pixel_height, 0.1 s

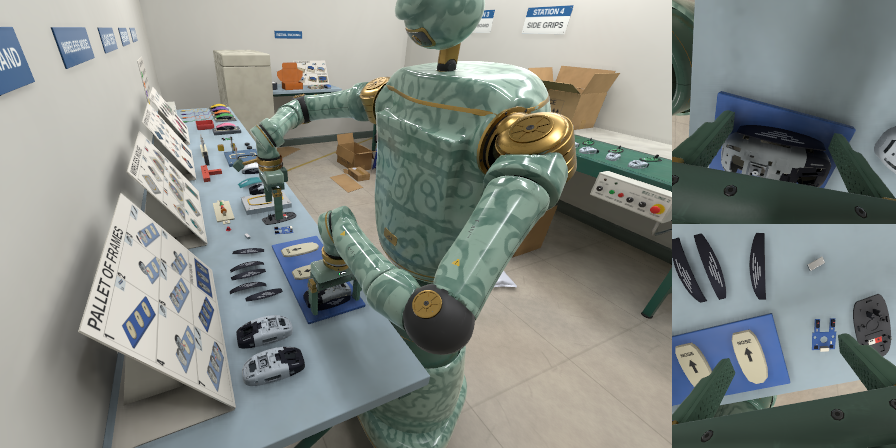R -177 451 869, 0 100 0, -40 0 92, 110. L 10 555 583, -1 100 2, -89 0 -45, 100. Base. Camera 583, 1 51 86, 100 -2 0

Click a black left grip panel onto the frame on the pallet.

R273205132 L335300028502500501491 B500500500
